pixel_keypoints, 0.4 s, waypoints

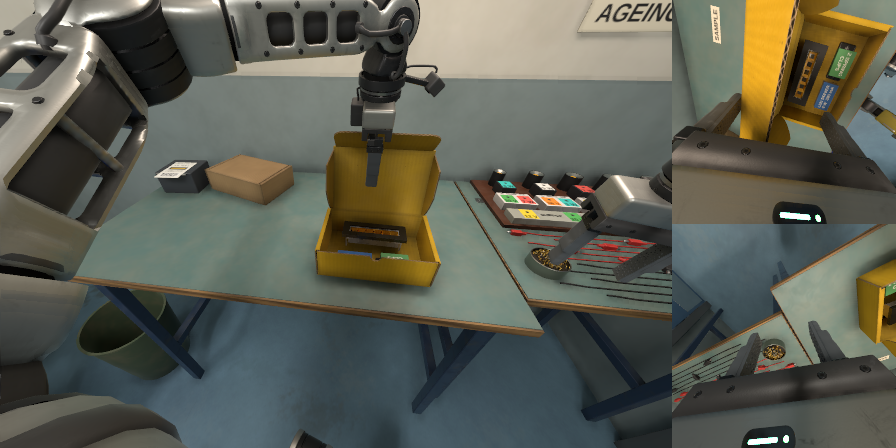R 356 54 312, 2 67 74, -93 -26 26, 66. L 73 -125 447, 3 65 76, -13 75 -64, 108. Base. Head 22 38. Camera 388, 0 -79 -62

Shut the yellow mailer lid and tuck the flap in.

L543317366534461331535408385 B500500500
